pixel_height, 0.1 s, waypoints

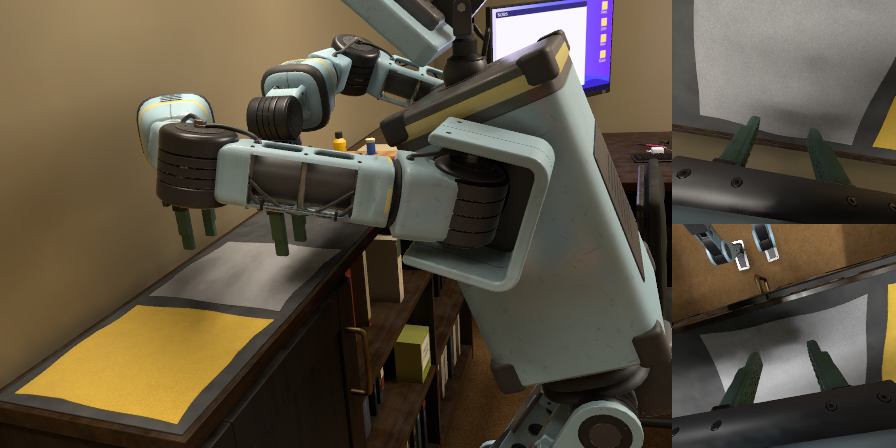R -111 363 977, 0 100 1, -40 1 -91, 54. L -282 364 1052, 0 100 1, -40 0 -92, 57. Base. Camera 429, -3 33 94, 100 10 0

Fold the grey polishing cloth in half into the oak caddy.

R291245057501500500500 L200240056501500500500 B500500500
